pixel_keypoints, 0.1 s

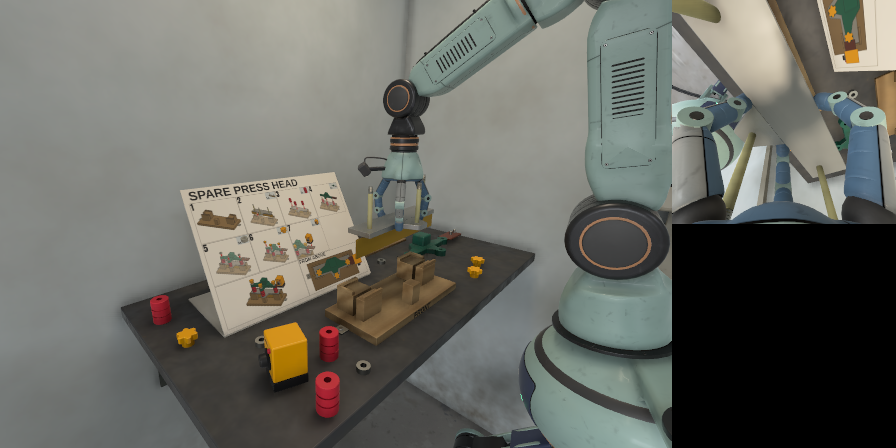R 144 -11 737, 0 96 29, 23 -28 93, 71, tips 0 -45 146, 39 22 146, -36 19 146. Base. Camera 391, 1 -96 -29

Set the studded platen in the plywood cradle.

R567433482562522492565505475t500524494i462482485m537483483
